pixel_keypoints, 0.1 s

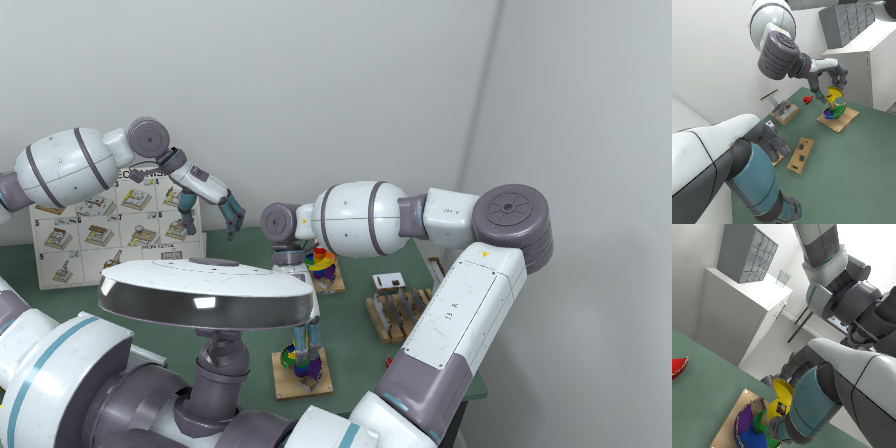R -68 243 1077, -4 83 56, 17 56 -81, 56, tips 21 19 154, 34 95 155, 9 96 155. L -293 12 1205, -4 80 59, -100 -6 0, 71, tips 21 -12 154, 34 -104 155, 9 -104 154. Base. Camera 979, 5 -80 -60

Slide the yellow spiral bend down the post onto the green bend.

R467624517465669510469702522t500513499i499494499m500493499 L370442500t500500500i500500500m500499500 B500500500
